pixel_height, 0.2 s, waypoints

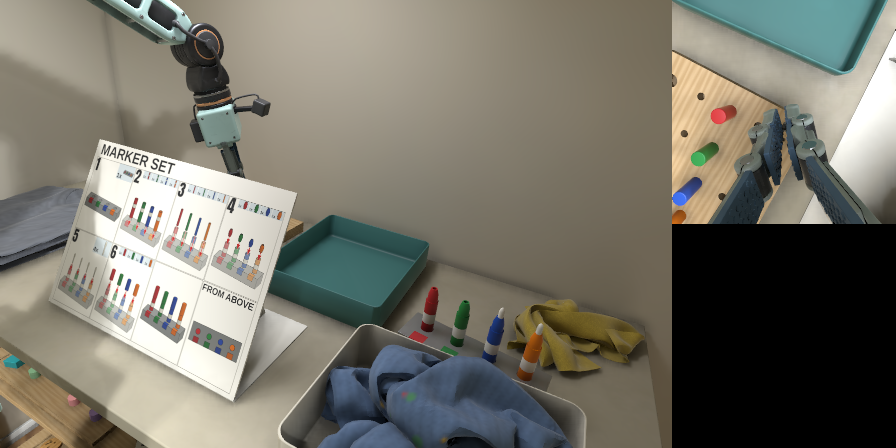R -159 336 784, 24 97 4, 17 0 -99, 6. Base. Camera 494, 3 44 90, 100 -6 0

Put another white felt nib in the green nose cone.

R283204169500493499501 B500500500
